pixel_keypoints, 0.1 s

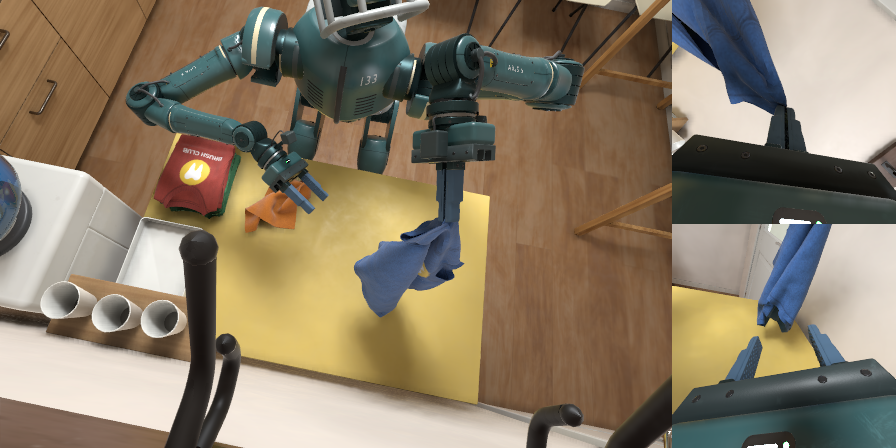R -47 -53 855, 71 70 4, -38 44 -81, 65. L 163 -15 537, 0 99 11, 53 9 -84, 2. Base. Camera 1796, 6 -33 -94

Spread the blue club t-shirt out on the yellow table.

R448410500491456498474480503 L611359501616486505606485498 B500500500
